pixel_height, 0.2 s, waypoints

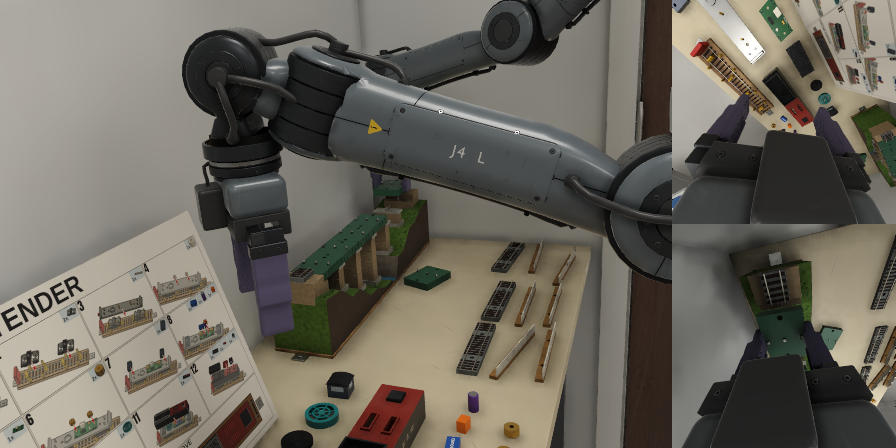R 85 363 1343, 0 100 0, 91 0 -41, 53. L -92 252 570, 0 100 0, -31 0 95, 94. Base. Camera 516, -3 31 95, 100 9 0

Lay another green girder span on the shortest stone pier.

R392186148500500500491 L263296265
